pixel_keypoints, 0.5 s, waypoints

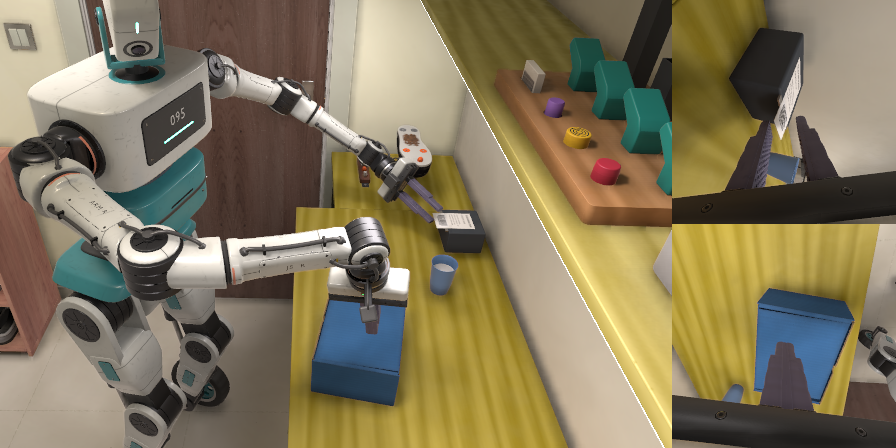R 66 186 1040, 9 61 79, -98 -7 17, 0. L 268 -30 1565, 65 67 -35, 47 -72 -51, 32. Base. Camera 974, 6 -80 -60

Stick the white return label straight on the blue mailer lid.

R532599500 L562438491596477503591484492 B500500500
